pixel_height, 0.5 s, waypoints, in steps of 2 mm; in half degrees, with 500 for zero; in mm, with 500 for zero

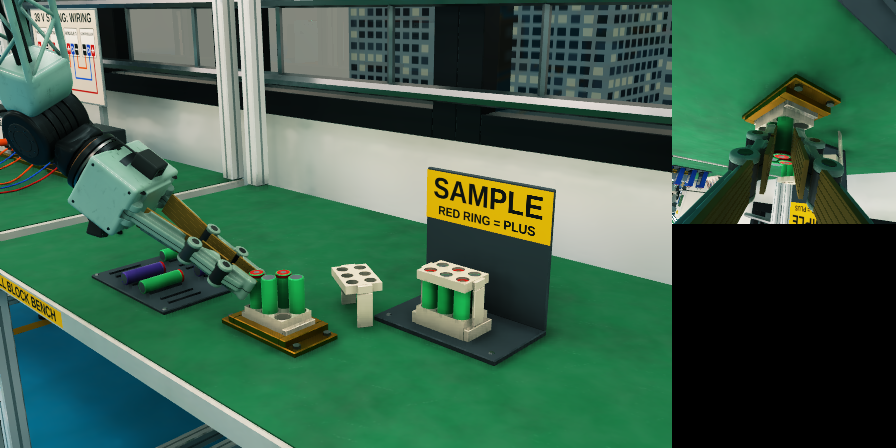R -135 357 938, 78 59 -21, 27 -1 96, 20. Camera 1231, -1 29 96, 100 2 0

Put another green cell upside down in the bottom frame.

R240275437500500500515
